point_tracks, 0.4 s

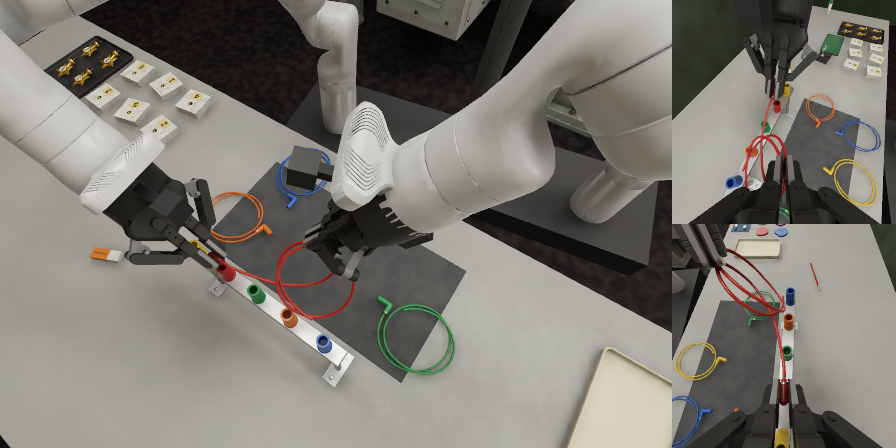R -169 33 486, 49 61 62, -52 78 -35, 9. L -16 14 424, -56 29 78, 19 -87 45, 3. Camera 678, -5 -47 -88
0: (127.8, 186.4, 0.412)
1: (212.0, 240.0, 0.491)
2: (197.7, 257.7, 0.481)
10: (392.8, 199.6, 0.331)
11: (323.2, 226.3, 0.429)
12: (319.0, 244.4, 0.419)

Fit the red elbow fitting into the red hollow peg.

0: (132.9, 191.5, 0.421)
1: (213.0, 245.9, 0.498)
2: (203.3, 258.1, 0.491)
10: (393.0, 199.5, 0.331)
11: (323.1, 227.3, 0.429)
12: (319.4, 243.1, 0.420)
